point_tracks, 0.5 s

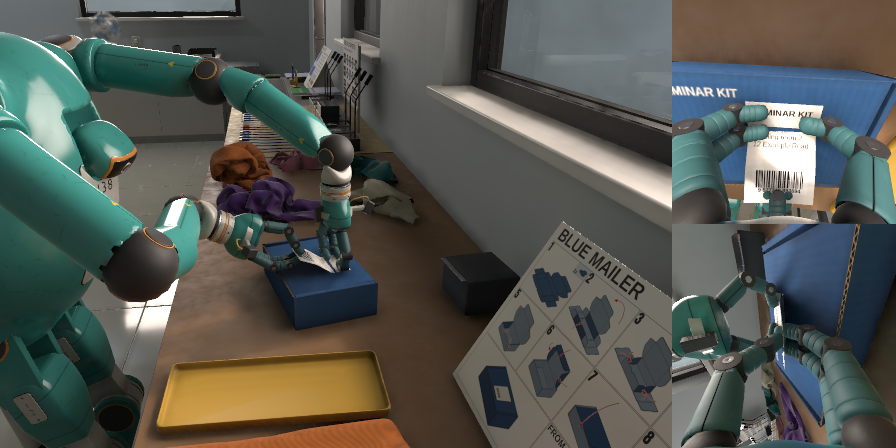R -80 58 1097, 83 32 45, -44 88 19, 0, tips 0 -7 145, 12 5 146, -12 5 146. L 0 83 1135, 1 93 38, 34 35 -87, 29, tips 0 23 128, 12 -23 129, -12 -23 129. Base. Camera 576, 0 -93 -38
0: (239.9, 233.4, 1.042)
1: (297.0, 248.1, 1.095)
2: (292.7, 256.8, 1.099)
3: (0.000, -0.007, 0.145)
4: (0.012, 0.005, 0.146)
5: (-0.012, 0.005, 0.146)
10: (334.5, 208.7, 1.089)
11: (339.2, 268.5, 1.113)
12: (331.1, 258.5, 1.156)
13: (0.000, 0.023, 0.128)
14: (0.012, -0.023, 0.129)
15: (-0.012, -0.023, 0.129)
base: (0.000, 0.000, 0.000)

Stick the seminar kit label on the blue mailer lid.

0: (240.1, 232.8, 1.041)
1: (297.3, 247.3, 1.094)
2: (292.9, 256.3, 1.098)
3: (0.000, -0.002, 0.143)
4: (0.012, 0.001, 0.145)
5: (-0.012, 0.001, 0.145)
10: (334.4, 212.6, 1.093)
11: (338.9, 272.3, 1.116)
12: (330.6, 261.9, 1.160)
13: (0.000, 0.025, 0.131)
14: (0.012, -0.023, 0.133)
15: (-0.012, -0.024, 0.132)
